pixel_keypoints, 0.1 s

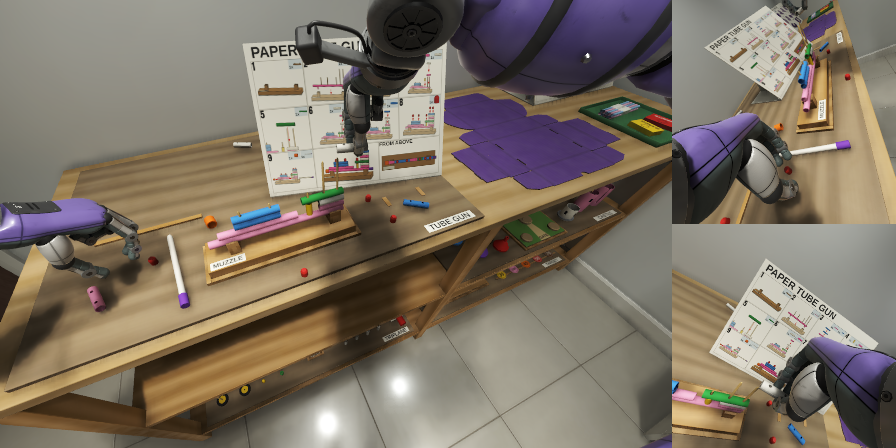R 33 -125 406, 0 65 76, -11 -75 65, 8, tips 15 35 124, 24 58 126, 6 58 125, -10 42 56. L -340 56 405, 1 66 76, -55 63 -54, 27, tips 15 -25 124, 23 -68 125, 6 -68 125, -10 -40 66. Base. Head -15 49. Camera 427, 0 -66 -75

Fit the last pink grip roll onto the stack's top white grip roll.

R505229466506373481502363467t501511496i499493497m499494497r500500500 L191502519242592518275561511t500500500i500500500m500501500r500499500 B500500500 E500500
